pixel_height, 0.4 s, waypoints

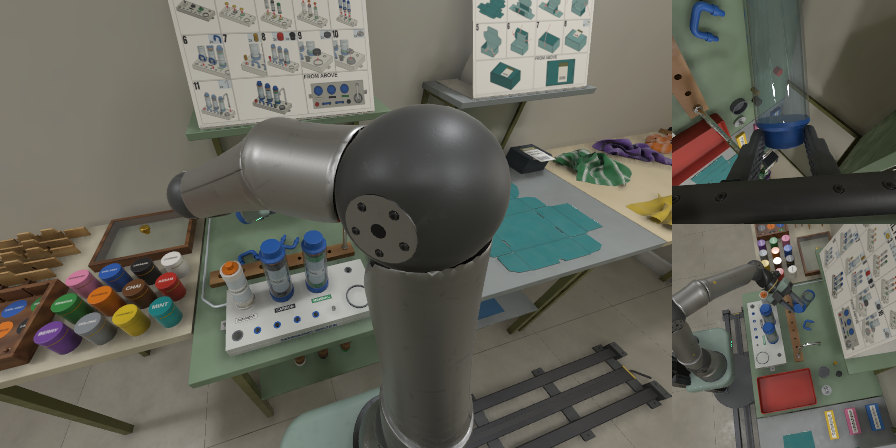R -133 360 492, 39 52 76, -38 -66 65, 40. Base. Camera 604, 0 69 73, 100 0 0

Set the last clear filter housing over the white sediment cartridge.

R246185314497476458487 B500500500
